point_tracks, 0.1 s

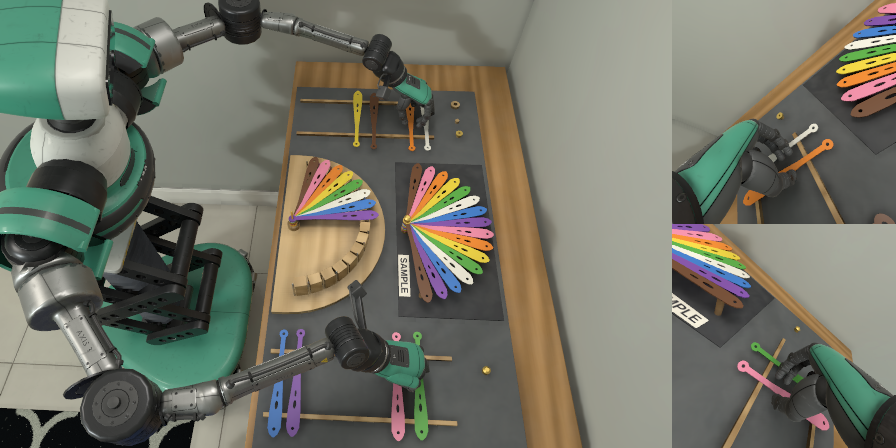R 120 275 923, -1 53 85, 100 1 0, 21, tips 15 29 124, 24 65 126, 7 65 125, -10 40 66, -21 39 59. L 198 -267 1245, 1 53 85, -100 -6 5, 20, tips 15 -29 125, 23 -64 126, 6 -64 126, -10 -40 66, -21 -39 59. Base. Camera 1768, -1 -53 -85
0: (405.8, 347.2, 0.821)
1: (386.9, 366.5, 0.923)
2: (408.2, 366.7, 0.923)
3: (0.015, 0.029, 0.124)
4: (0.024, 0.065, 0.126)
5: (0.007, 0.065, 0.125)
6: (-0.010, 0.040, 0.066)
7: (-0.021, 0.039, 0.059)
10: (418.1, 84.0, 1.142)
11: (403.9, 119.4, 1.246)
12: (419.6, 120.2, 1.244)
13: (0.015, -0.029, 0.125)
14: (0.023, -0.064, 0.126)
15: (0.006, -0.064, 0.126)
16: (-0.010, -0.040, 0.066)
17: (-0.021, -0.039, 0.059)
base: (0.000, 0.000, 0.000)

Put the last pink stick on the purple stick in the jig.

0: (405.1, 349.3, 0.831)
1: (386.4, 368.1, 0.932)
2: (407.7, 368.3, 0.933)
6: (-0.010, 0.040, 0.065)
17: (-0.021, -0.039, 0.060)
